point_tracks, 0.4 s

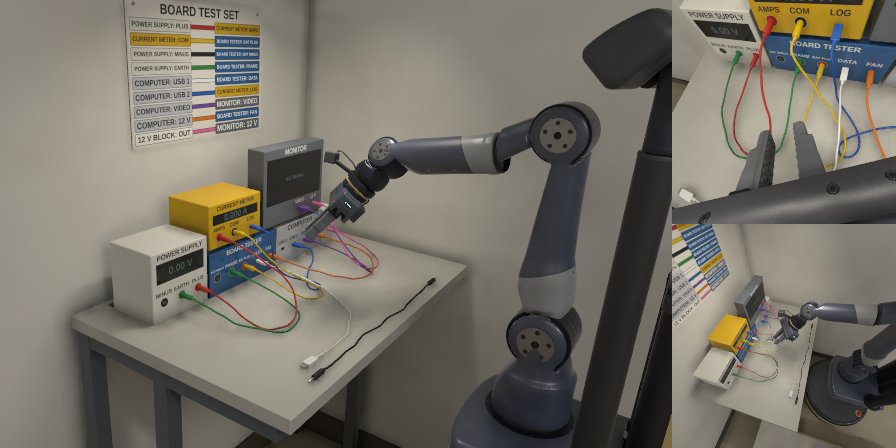R -50 15 1200, -71 66 24, 3 -32 95, 22. Base. Camera 569, 6 -95 -32
0: (352.0, 191.6, 1.170)
1: (310.4, 233.3, 1.180)
2: (311.7, 226.6, 1.219)
base: (0.000, 0.000, 0.000)

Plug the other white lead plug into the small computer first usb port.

0: (355.2, 200.5, 1.102)
1: (315.6, 249.5, 1.089)
2: (310.4, 241.7, 1.127)
